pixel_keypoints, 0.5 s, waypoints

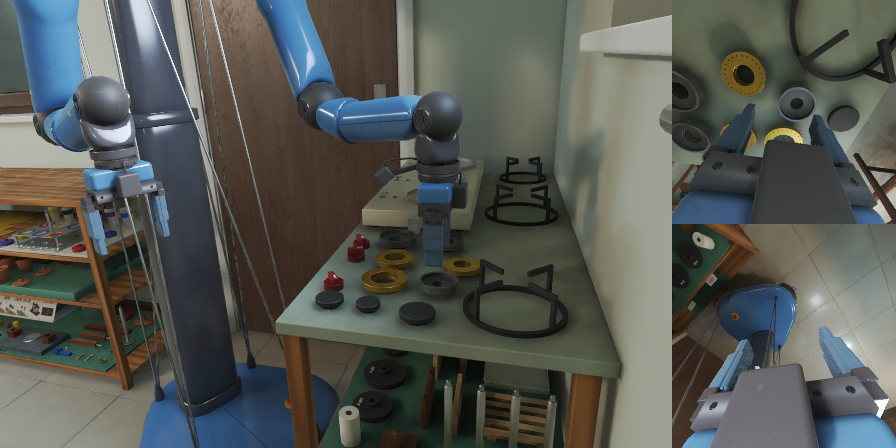R -343 22 798, 7 94 32, -73 27 -63, 94. L 173 42 807, 7 94 33, -35 34 -88, 77. Base. Camera 384, -7 -94 -32

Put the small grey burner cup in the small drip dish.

R282414500 L600452480595574478605539480 B500500500
